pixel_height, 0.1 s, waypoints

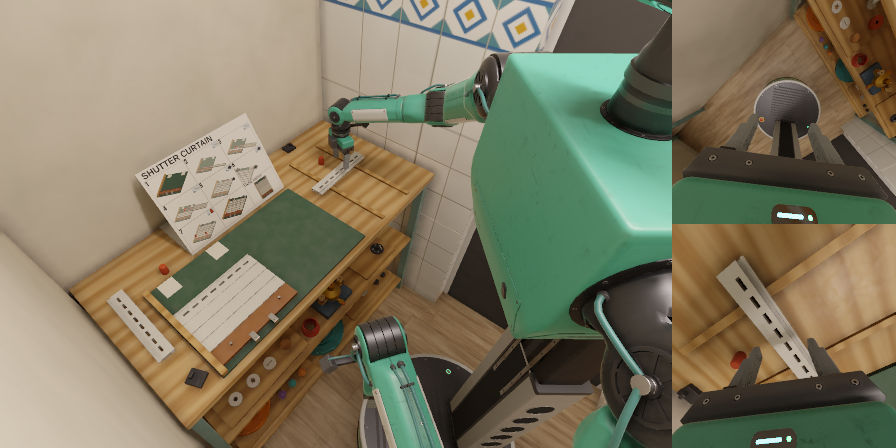R 20 906 1117, 1 100 -1, 48 -1 -88, 67. L 75 813 267, 0 100 0, 0 0 100, 74. Base. Camera 980, 0 75 66, 100 0 0

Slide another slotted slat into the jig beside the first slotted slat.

R344156071501481500500 L370382167500500499500 B500501500
